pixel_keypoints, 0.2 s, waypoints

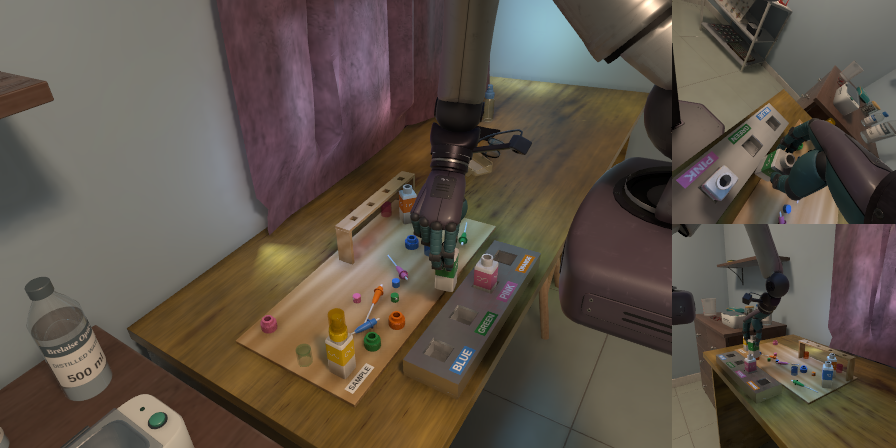R 183 52 841, 9 84 54, -41 53 -74, 27, tips 15 25 124, 23 67 125, 7 67 125, -9 41 57, -22 42 51. Base. Camera 635, -9 -84 -54

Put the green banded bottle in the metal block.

R630481457631568452622586467t501513496i499494498m500494498r499501499l500500500
